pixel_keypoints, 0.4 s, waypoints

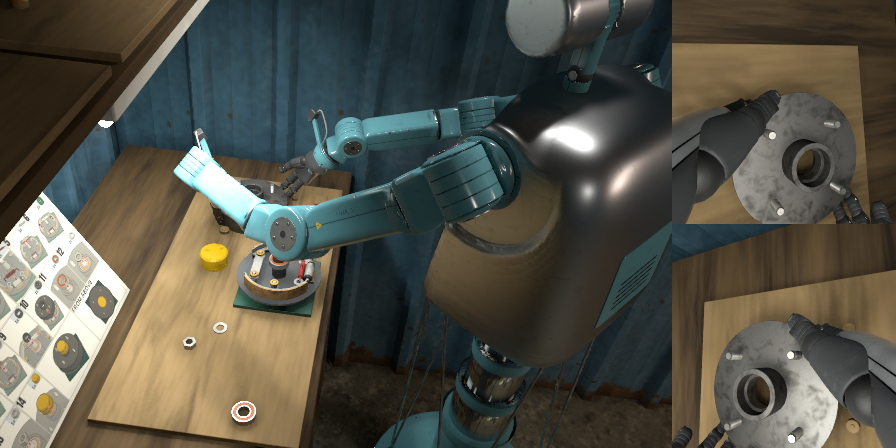R -151 -91 1446, -90 42 -14, -3 27 96, 33, tips 55 104 74, 27 146 93, 3 158 97. L -198 -82 1415, 68 -14 72, 53 -59 -61, 34, tips 55 -104 74, 27 -147 93, 4 -158 96. Base. Camera 962, 7 -77 -63

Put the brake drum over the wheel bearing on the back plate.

R476413496430439492429447480t500500500i499479519m506475523 L374451510422432507417447501t500500500i498519518m501527525 B500500500
